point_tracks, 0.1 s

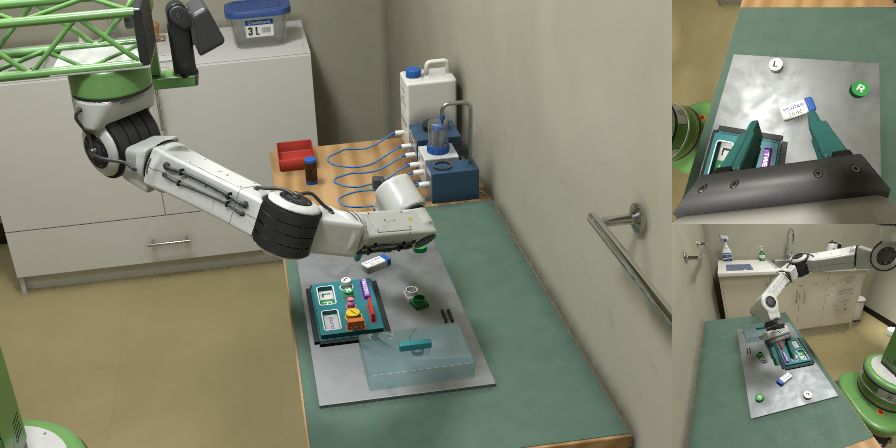R 77 52 1947, -19 45 87, 91 -25 33, 64. Base. Camera 1861, -7 -88 -47
0: (385.2, 221.9, 1.843)
1: (353.5, 252.9, 1.933)
2: (389.2, 242.7, 1.961)
base: (0.000, 0.000, 0.000)

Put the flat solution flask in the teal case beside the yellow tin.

0: (393.4, 218.1, 1.870)
1: (356.0, 250.1, 1.952)
2: (394.1, 236.4, 1.993)
